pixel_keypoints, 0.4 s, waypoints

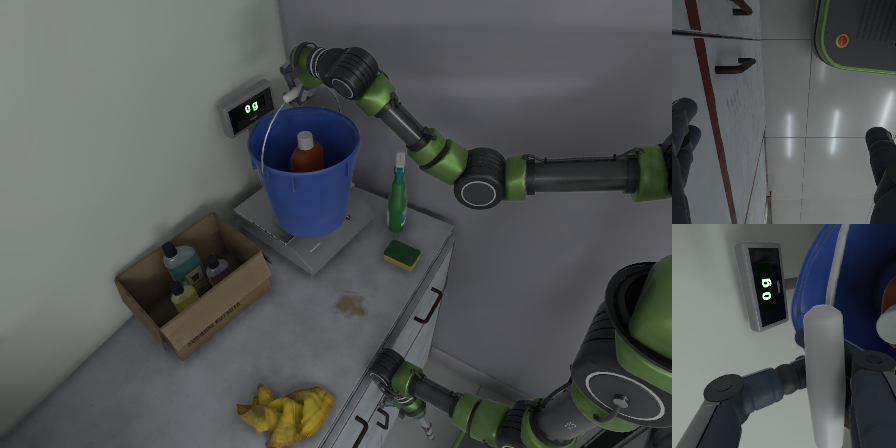R -113 -317 1020, -48 12 87, 55 81 20, 0, tips 0 20 125, 12 17 149, -12 14 145. L 194 532 1206, 6 67 74, 79 43 -45, 126, tips 0 75 145, 12 -74 147, -12 -74 147. Camera 2064, -5 -67 -74

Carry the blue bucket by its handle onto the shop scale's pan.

R466238554441267546446277547t500503496i500496496m500502503 L572763500592813500547763500
